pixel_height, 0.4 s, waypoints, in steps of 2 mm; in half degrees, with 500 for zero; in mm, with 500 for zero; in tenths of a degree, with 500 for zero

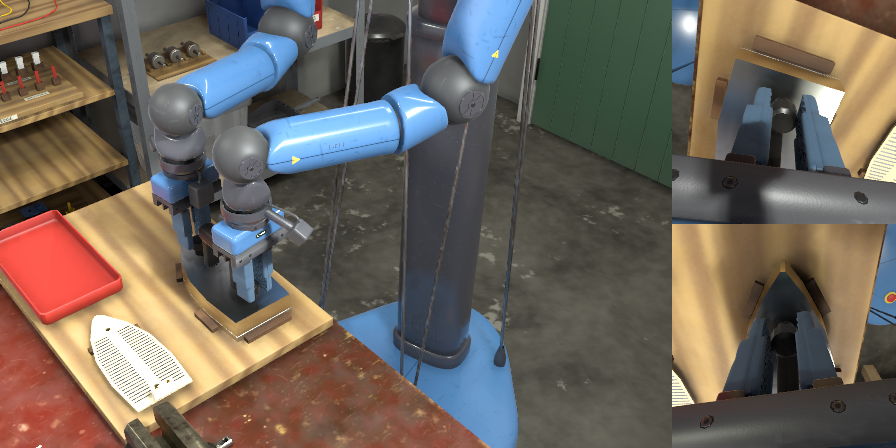R -234 757 1005, 0 100 0, 67 0 74, 24. L -128 758 883, 0 100 0, -67 0 -74, 23. Base. Camera 1623, -1 59 81, 100 1 0

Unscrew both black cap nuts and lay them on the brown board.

R191236433500431500515 L255282433499431500515 B500500500
